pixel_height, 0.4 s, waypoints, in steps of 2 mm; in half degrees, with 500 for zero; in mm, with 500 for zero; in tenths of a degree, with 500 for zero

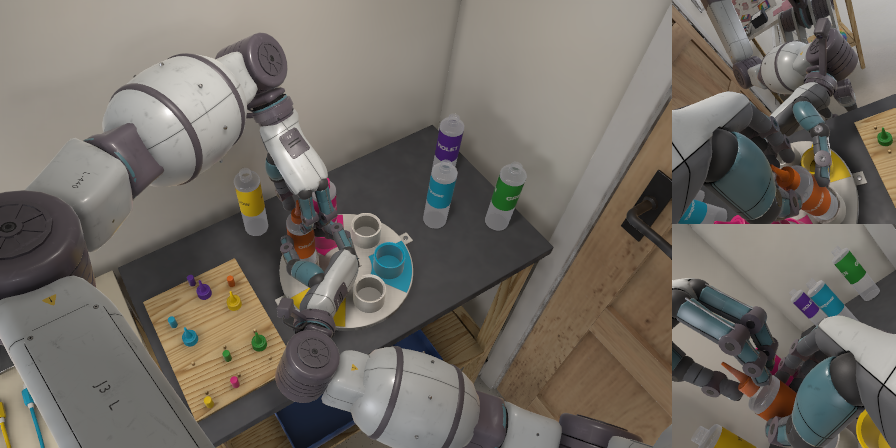R -66 822 571, -50 20 85, 86 1 50, 40, tips 22 27 153, 34 88 155, 9 87 155. L -72 766 585, -1 100 -1, -69 0 73, 34, tips 22 -31 154, 34 -85 155, 9 -85 155. Base. Camera 1757, -1 81 59, 100 1 0

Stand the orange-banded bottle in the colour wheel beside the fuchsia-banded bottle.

R304235467500500500484t498518496i499491498m500491497 L299210496500413500499t500500500i500500500m500500500 B500500500
